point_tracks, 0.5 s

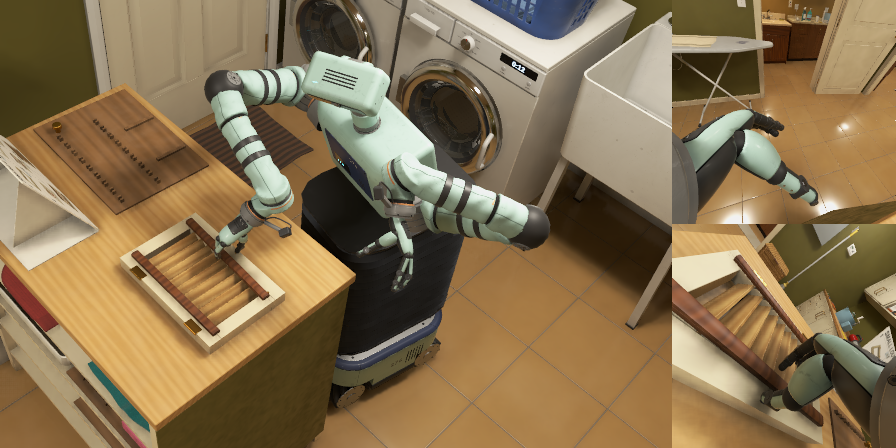R -258 68 1868, -26 57 78, -83 28 -48, 24, tips 14 12 104, 12 59 105, 6 38 55. L 86 94 1616, -66 73 19, -70 -69 19, 81, tips 13 10 103, 18 -89 104, 3 -89 105. Base. Camera 1505, 10 -67 -74
0: (234.0, 223.2, 1.774)
1: (234.2, 249.2, 1.879)
2: (217.5, 254.8, 1.858)
3: (0.014, 0.012, 0.104)
4: (0.012, 0.059, 0.105)
5: (0.006, 0.038, 0.055)
10: (417.2, 226.3, 1.593)
11: (359.8, 252.0, 1.625)
12: (395.0, 286.3, 1.606)
13: (0.013, 0.010, 0.103)
14: (0.018, -0.089, 0.104)
15: (0.003, -0.089, 0.105)
base: (0.000, 0.000, 0.000)

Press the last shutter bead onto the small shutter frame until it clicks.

0: (223.2, 216.2, 1.782)
1: (230.5, 248.4, 1.877)
2: (216.6, 252.4, 1.864)
3: (0.011, 0.021, 0.104)
4: (0.012, 0.060, 0.105)
5: (0.005, 0.037, 0.061)
10: (416.6, 226.9, 1.593)
11: (359.3, 252.5, 1.626)
12: (394.5, 286.8, 1.607)
